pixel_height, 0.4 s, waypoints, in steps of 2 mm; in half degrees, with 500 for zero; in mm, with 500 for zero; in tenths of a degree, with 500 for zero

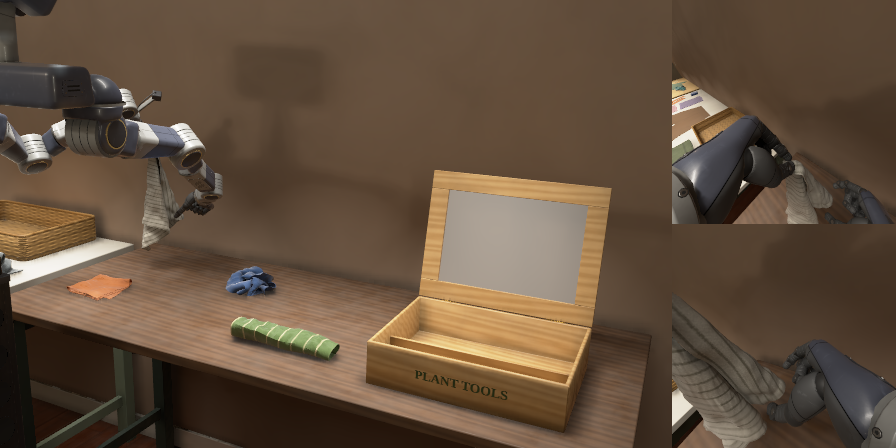R -480 535 2180, -70 67 27, 28 -9 96, 38, tips 15 11 124, 15 83 125, 6 43 74, -10 40 66, -22 39 60. L -570 332 2149, 33 86 39, 53 17 -83, 0, tips 15 -36 124, 17 -51 125, 6 -45 63, -10 -43 56, -22 -42 51. Base. Camera 1538, 1 25 97, 100 -2 0

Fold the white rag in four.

R177209502499497500501t500500500i500501500m500500500r500500500l500500500 L149148603t501483494i504519491m500500500r500500500l500500500
